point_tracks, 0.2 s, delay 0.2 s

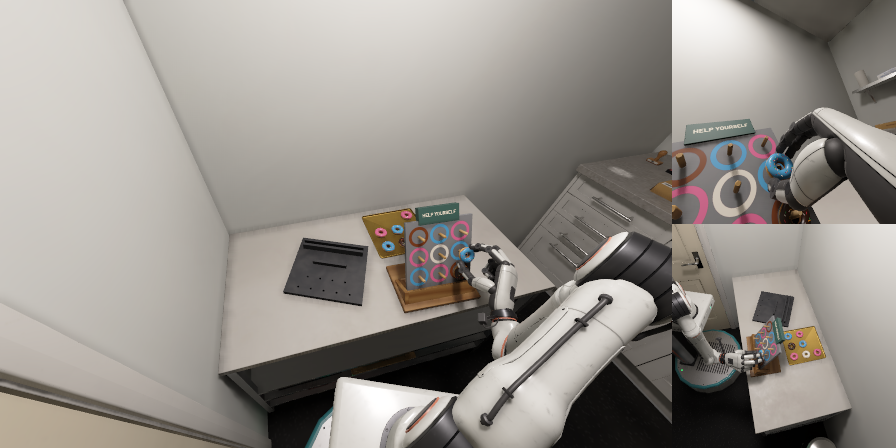R 454 112 836, -32 -43 84, 63 -76 -15, 47, tips 22 32 176, 34 99 178, 9 101 178, -14 58 89, -30 56 81. Base. Head 8 45. Camera 848, 0 -71 -70
0: (499.3, 277.8, 0.735)
1: (461.3, 263.2, 0.841)
2: (475.2, 248.6, 0.831)
3: (0.022, 0.032, 0.176)
4: (0.034, 0.099, 0.178)
5: (0.009, 0.101, 0.178)
6: (-0.014, 0.058, 0.089)
7: (-0.030, 0.056, 0.081)
base: (0.000, 0.000, 0.000)
head: (0.135, 0.777)

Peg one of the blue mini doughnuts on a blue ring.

0: (493.1, 274.7, 0.757)
1: (457.1, 260.6, 0.863)
2: (470.0, 247.0, 0.853)
3: (0.021, 0.034, 0.176)
4: (0.034, 0.098, 0.177)
5: (0.009, 0.100, 0.177)
6: (-0.014, 0.058, 0.090)
